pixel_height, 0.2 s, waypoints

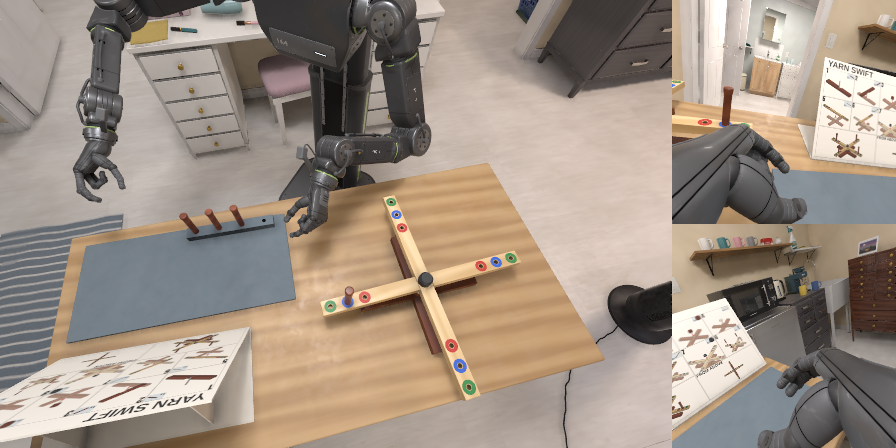R -518 595 411, 51 58 -64, -79 0 -62, 44, tips 12 11 104, 20 68 105, 5 68 105, -8 34 55, -17 33 50. L -98 634 344, -76 57 -31, -38 0 92, 18, tips 13 -18 105, 13 -61 106, 6 -37 62, -8 -34 55, -18 -33 50. Base. Camera 767, 1 88 48, 100 -1 0

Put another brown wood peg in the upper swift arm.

R108190172500500500501t500501500i500500500m500500500r500500499l500500500 L253206112500520501500t500500500m500501500r500500499l500500500 B500500500
